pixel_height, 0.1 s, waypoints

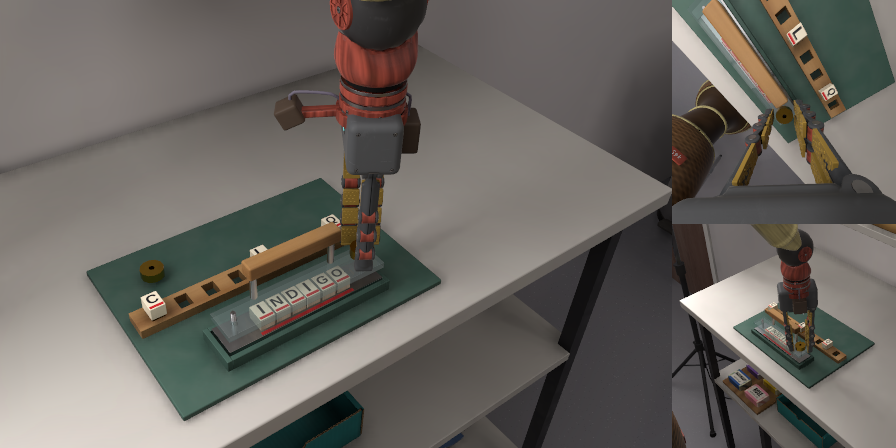R 46 522 603, 0 100 0, -6 0 100, 33. Camera 597, 2 64 77, 100 -3 0

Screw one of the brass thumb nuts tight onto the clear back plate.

R362240075500467500500
